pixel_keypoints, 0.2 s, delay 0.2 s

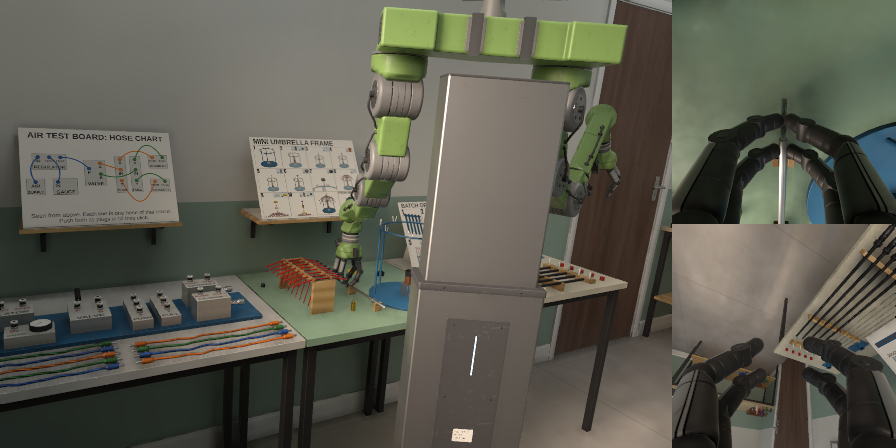R 845 -109 1679, 25 81 54, -85 -9 53, 39, tips 18 -28 147, 18 27 146, -18 27 146, -18 -27 146. L 39 205 1861, -7 97 23, 86 -5 50, 0, tips 18 7 146, 18 -8 146, -18 -11 146, -18 10 146. Base. Camera 639, 7 -97 -22

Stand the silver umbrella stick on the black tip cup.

R760399500t500500500i500501501m500501501r500499501 L517524487517573488510574485t500486493i500517491m500520490r500481491 B500500500
